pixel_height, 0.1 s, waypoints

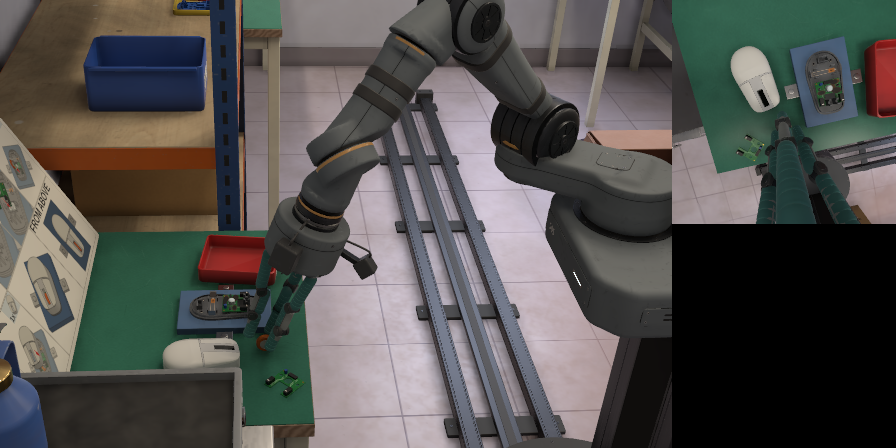R -70 818 1000, -33 94 -3, -54 -17 82, 25. Camera 851, 2 54 84, 100 -4 0

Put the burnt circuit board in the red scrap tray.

R261313056500499499508
